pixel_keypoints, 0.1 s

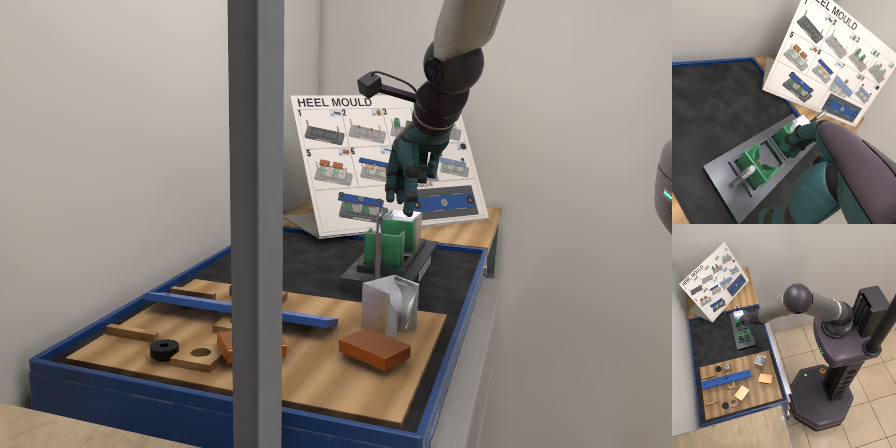R 100 -36 992, -10 97 24, -13 -25 96, 71, tips 15 4 124, 23 90 125, 6 90 125, -10 40 66, -21 39 59. Base. Camera 357, 3 -97 -25

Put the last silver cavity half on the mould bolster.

R572345469580477476545457462t500500500i500500500m500500500r500500500l500500499 B500500500
